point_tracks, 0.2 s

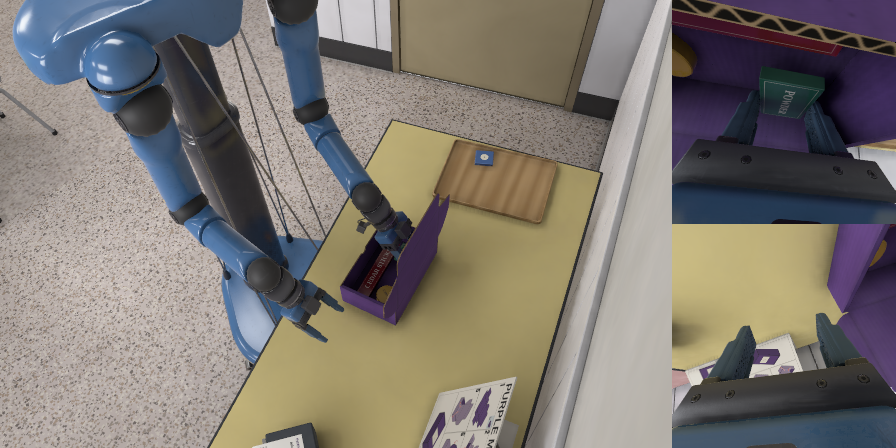R -16 237 1428, 64 56 52, 47 -82 31, 72. L 209 83 1619, 58 68 44, 51 -73 45, 54. Base. Camera 2189, -11 -58 -81
0: (294.5, 296.6, 1.366)
1: (318.9, 338.6, 1.414)
2: (337.3, 304.9, 1.443)
10: (387.7, 223.4, 1.566)
11: (417.8, 243.2, 1.636)
12: (405.6, 263.7, 1.603)
base: (0.000, 0.000, 0.000)

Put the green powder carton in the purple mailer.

0: (294.5, 296.5, 1.366)
1: (318.9, 338.5, 1.414)
2: (337.2, 304.8, 1.443)
10: (388.0, 227.2, 1.580)
11: (417.6, 247.1, 1.649)
12: (406.0, 266.7, 1.617)
